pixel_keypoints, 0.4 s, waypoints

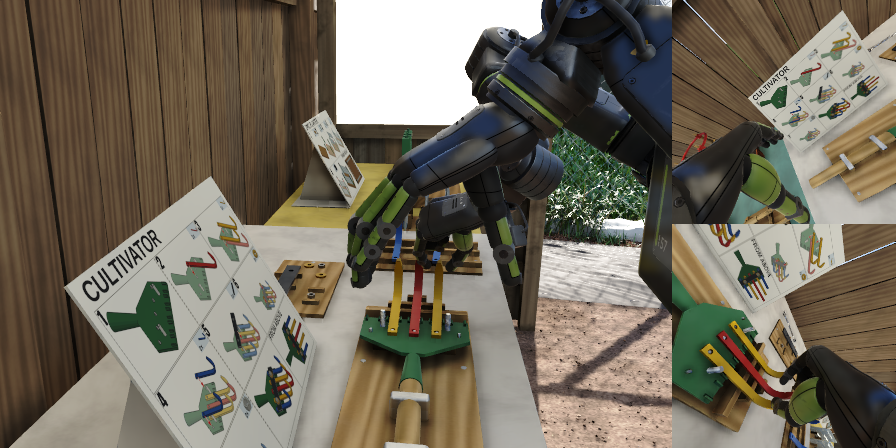R 161 62 971, 4 68 73, -98 -10 15, 10, tips 15 29 124, 15 65 125, 7 44 70, -10 40 62, -22 40 56. L 83 36 509, 1 96 28, 99 4 -16, 96, tips 15 12 123, 21 -106 124, 4 -106 125, -13 -107 122, -28 -104 102. Base. Camera 451, -1 -96 -28

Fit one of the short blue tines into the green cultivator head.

R604428583608510573587508573t500500500i500500500m499500504r500500503l501499503 L605344503672568503529558503 B500500500
